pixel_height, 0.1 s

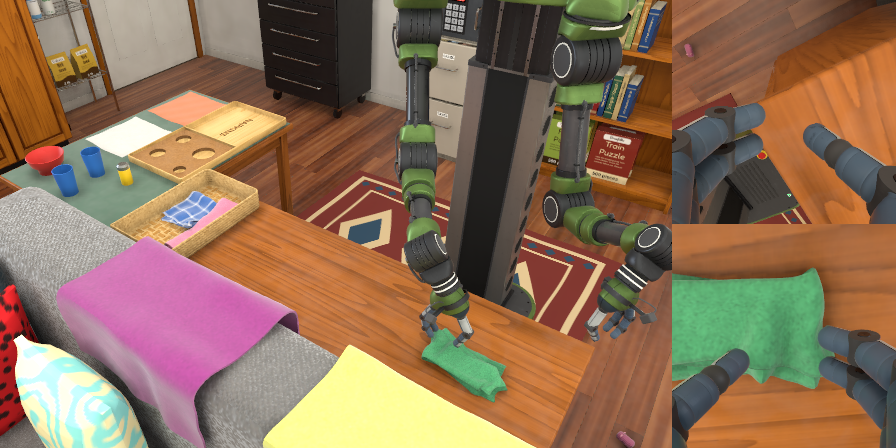R 237 1000 875, 0 100 0, -79 0 61, 46, tips 0 -32 145, 12 31 147, -12 31 147. L 580 948 832, 0 100 0, -93 0 -38, 26, tips 0 22 145, 12 -21 146, -12 -21 147. Base. Camera 1065, -1 61 80, 100 2 0

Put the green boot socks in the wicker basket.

R440342032500500500500t500500500i500500500m500500500 L602331117500500500501i500500500m500499499 B500500500
